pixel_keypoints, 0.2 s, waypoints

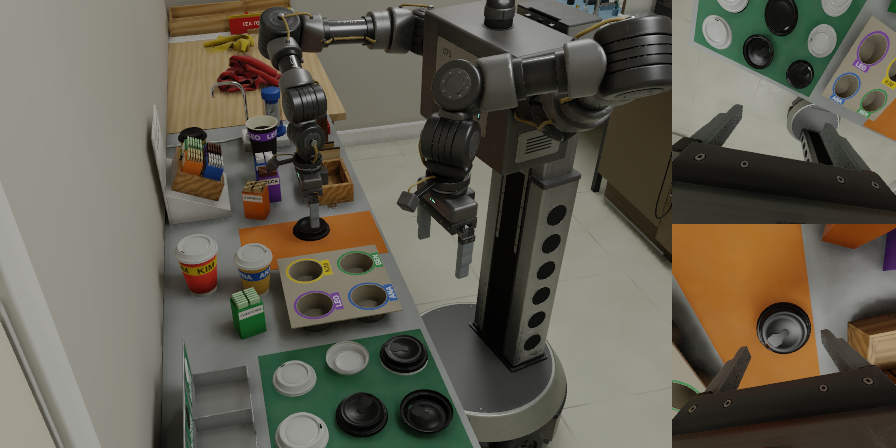R -62 -33 1620, 3 82 57, -20 -55 81, 99. L 179 44 1107, 3 82 57, -41 -51 76, 110. Base. Camera 955, -3 -82 -57

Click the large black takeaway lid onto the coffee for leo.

R471417500478498502470461499 L609448500 B500500500
